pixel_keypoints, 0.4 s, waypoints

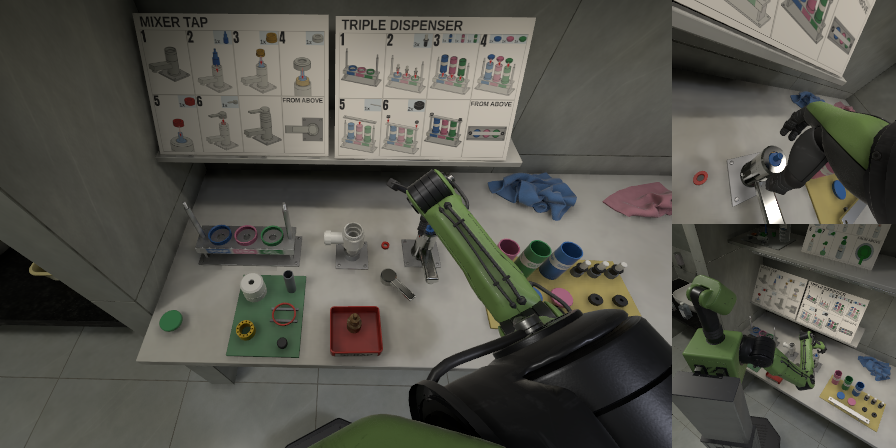R 237 -7 800, 1 60 80, 70 -58 43, 68, tips 15 5 125, 24 88 125, 6 88 125, -10 41 66. Base. Head -25 53. Camera 787, 0 -60 -80

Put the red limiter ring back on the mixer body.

R577456559565520548573486555t500504500i499496500m500496500r500500500 B500500500
